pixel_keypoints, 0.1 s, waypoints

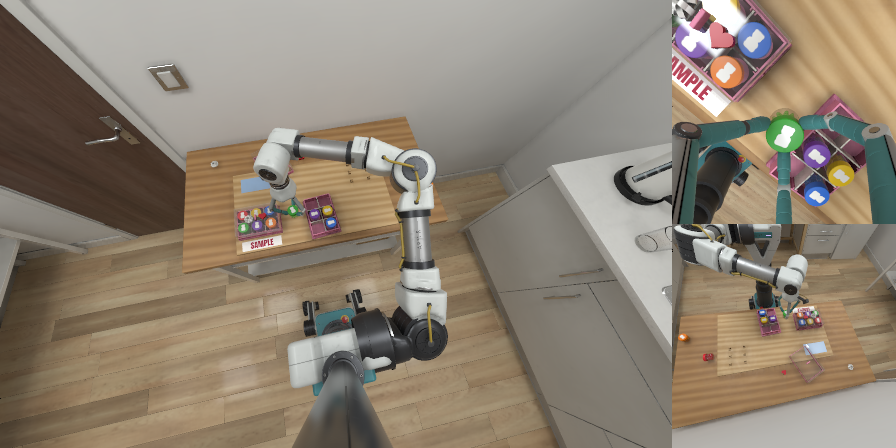R -167 -53 858, 0 36 93, 89 -43 16, 36, tips 0 -23 198, 21 13 199, -21 12 199. Base. Camera 894, 0 -36 -93

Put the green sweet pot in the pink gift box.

R457447508457469514467472500t500509497i487492496m513492496 B500500500
